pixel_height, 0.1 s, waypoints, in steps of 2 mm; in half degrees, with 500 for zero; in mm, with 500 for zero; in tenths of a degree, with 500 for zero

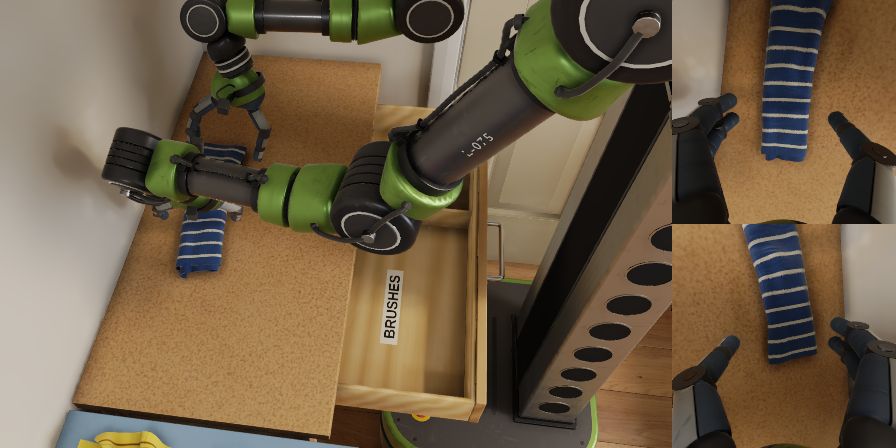R -222 864 776, -30 91 -27, -95 -26 19, 100, tips 0 -59 146, 12 58 147, -12 58 147. L -253 870 633, -17 92 35, 98 19 -2, 100, tips 0 59 145, 12 -58 146, -12 -58 146. Base. Camera 1697, -2 82 57, 100 3 0

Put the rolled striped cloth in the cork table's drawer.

R212158408496500489501t500500500i500500500m500500500 L198216407500500498499t500500500i500500500m500500500 B500500500
